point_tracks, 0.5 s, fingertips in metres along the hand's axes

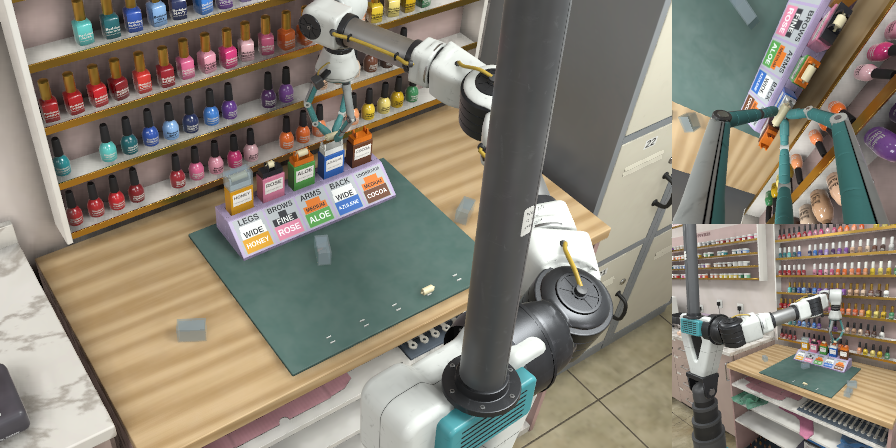R -6 -189 1695, -6 72 69, -53 -60 59, 11, tips 0 -16 199, 7 6 197, -9 6 198. Base. Camera 1192, 4 -73 -68
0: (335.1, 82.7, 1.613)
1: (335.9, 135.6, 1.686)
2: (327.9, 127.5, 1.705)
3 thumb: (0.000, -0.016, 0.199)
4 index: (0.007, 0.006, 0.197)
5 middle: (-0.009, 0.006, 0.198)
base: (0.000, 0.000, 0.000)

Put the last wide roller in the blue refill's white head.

0: (333.9, 82.2, 1.615)
1: (333.5, 133.2, 1.693)
2: (328.3, 128.0, 1.705)
3 thumb: (0.000, -0.007, 0.197)
4 index: (0.008, -0.001, 0.196)
5 middle: (-0.010, 0.001, 0.197)
